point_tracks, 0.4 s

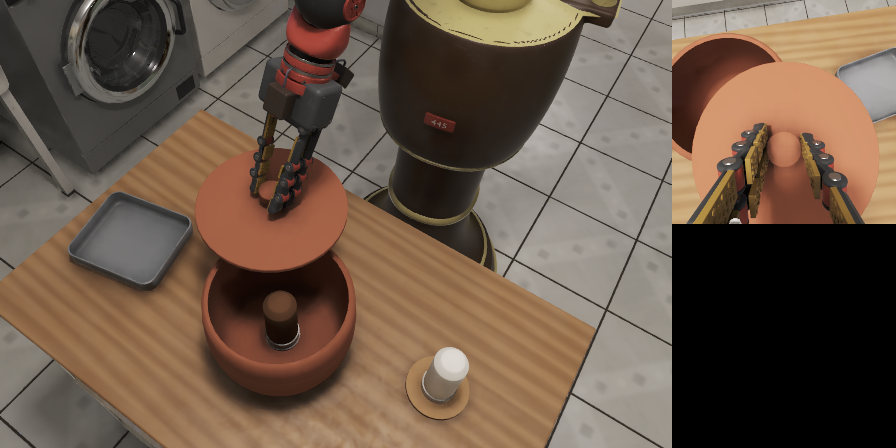R -91 -51 790, -30 76 57, -76 -56 34, 34. Camera 864, 4 -56 -83
0: (292.5, 112.3, 0.721)
1: (284.3, 197.2, 0.780)
2: (256.7, 176.6, 0.799)

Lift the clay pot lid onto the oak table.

0: (290.3, 66.2, 0.780)
1: (270.8, 140.5, 0.847)
2: (262.7, 132.8, 0.855)
